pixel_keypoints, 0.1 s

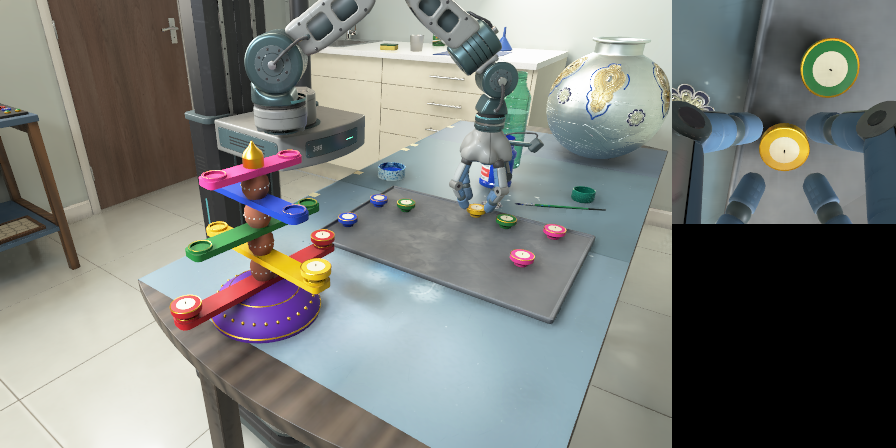R 318 -56 1028, 0 90 45, -93 17 -34, 52, tips 0 -35 157, 36 0 157, 0 36 157, -35 0 157. Base. Camera 458, -1 -89 -45

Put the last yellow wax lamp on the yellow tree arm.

R646395507653468508624476506t500500500i499500500m500500500r500500500
